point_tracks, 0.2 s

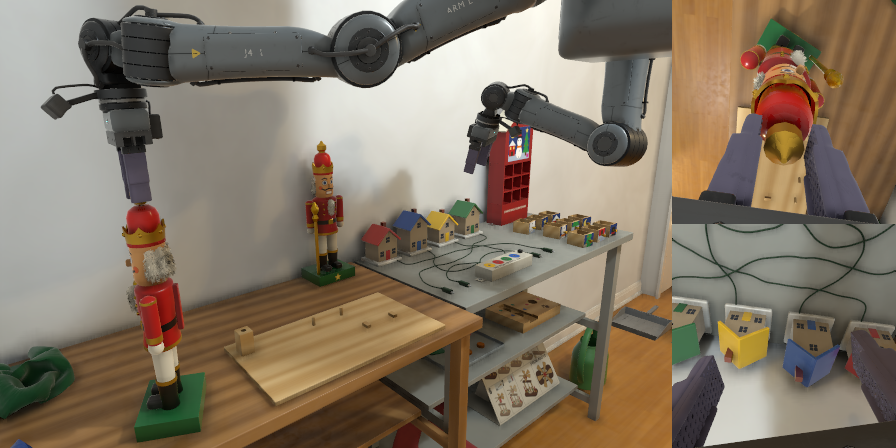R 422 -178 1367, -12 87 48, -59 33 -74, 94. L -303 -49 693, 5 96 27, -54 -20 82, 33. Base. Camera 520, -5 -96 -27
0: (485.8, 125.3, 1.309)
1: (481.4, 159.7, 1.409)
2: (467.7, 168.5, 1.325)
10: (123.3, 110.5, 0.662)
11: (133.9, 188.8, 0.715)
12: (140.1, 193.7, 0.672)
base: (0.000, 0.000, 0.000)

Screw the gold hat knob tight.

0: (485.8, 125.3, 1.309)
1: (481.4, 159.6, 1.409)
2: (467.7, 168.4, 1.325)
10: (124.6, 111.2, 0.663)
11: (126.7, 190.7, 0.708)
12: (149.0, 192.7, 0.681)
